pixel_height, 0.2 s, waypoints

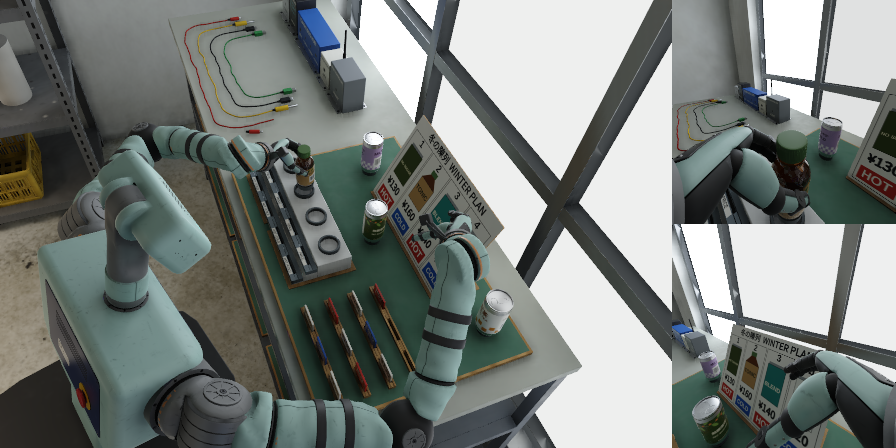R 232 845 687, -43 70 56, 80 0 60, 81, tips 13 -10 103, 18 89 104, 3 90 105. L -36 934 939, 71 71 2, 2 1 -100, 39, tips 13 -13 105, 17 -64 105, 3 -66 105. Base. Camera 1089, 3 78 63, 100 -4 0

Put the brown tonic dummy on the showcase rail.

R434226244500501500500 L303164154500500501486t501485498i501509499m500506499 B500500500
